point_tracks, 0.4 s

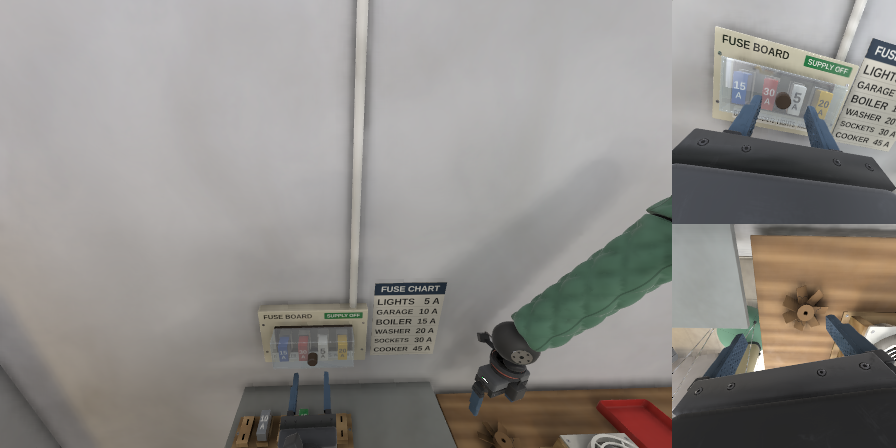R 410 466 587, 0 94 35, 96 -9 25, 110. L -58 367 529, -4 -55 84, 100 -2 3, 60. Camera 1668, 0 -94 -35
0: (503.7, 368.4, 0.544)
1: (471.4, 408.3, 0.570)
2: (510.6, 393.9, 0.603)
10: (307.0, 449.0, 0.429)
11: (327.2, 377.6, 0.531)
12: (293.3, 379.2, 0.528)

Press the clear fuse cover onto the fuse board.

0: (503.5, 368.3, 0.545)
1: (471.3, 408.2, 0.571)
2: (510.5, 393.8, 0.603)
10: (306.2, 461.7, 0.412)
11: (327.1, 385.4, 0.514)
12: (292.0, 387.1, 0.511)
